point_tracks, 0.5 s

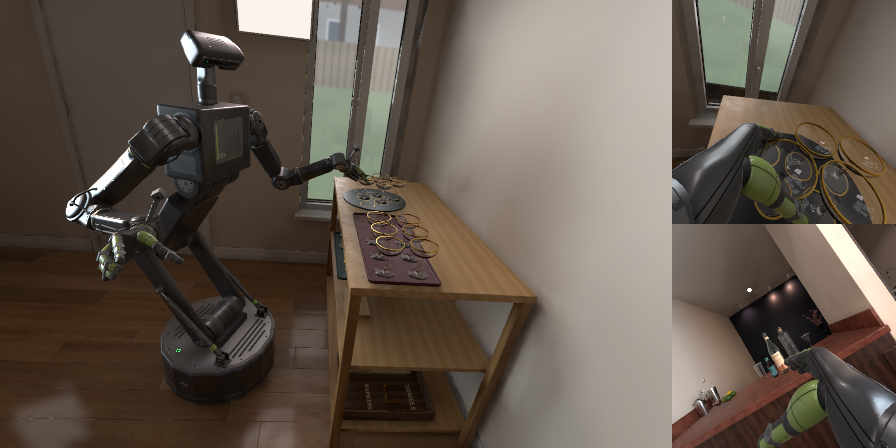R -361 71 615, 79 42 -44, -45 -8 -89, 96, tips 15 -12 123, 21 106 124, 4 106 125, -13 107 122, -28 104 102. L 155 -226 1621, 73 60 33, 8 41 -91, 96, tips 15 13 122, 21 -107 124, 4 -107 125, -12 -106 122, -28 -103 103. Base. Camera 1386, 9 -90 -42
0: (118.8, 232.8, 0.668)
1: (176.0, 258.8, 0.667)
2: (117.4, 260.4, 0.564)
3: (0.015, -0.012, 0.123)
4: (0.021, 0.106, 0.124)
5: (0.004, 0.106, 0.125)
6: (-0.013, 0.107, 0.122)
7: (-0.028, 0.104, 0.102)
10: (348.5, 163.3, 1.581)
11: (367.2, 182.1, 1.568)
12: (363.4, 175.7, 1.674)
13: (0.015, 0.013, 0.122)
14: (0.021, -0.107, 0.124)
15: (0.004, -0.107, 0.125)
16: (-0.012, -0.106, 0.122)
17: (-0.028, -0.103, 0.103)
base: (0.000, 0.000, 0.000)

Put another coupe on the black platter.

0: (118.8, 232.8, 0.668)
1: (176.0, 258.7, 0.667)
2: (117.4, 260.3, 0.564)
10: (340.5, 156.2, 1.558)
11: (359.4, 175.2, 1.544)
12: (356.3, 169.2, 1.650)
13: (0.015, 0.013, 0.123)
14: (0.021, -0.106, 0.124)
15: (0.004, -0.107, 0.126)
17: (-0.028, -0.105, 0.102)
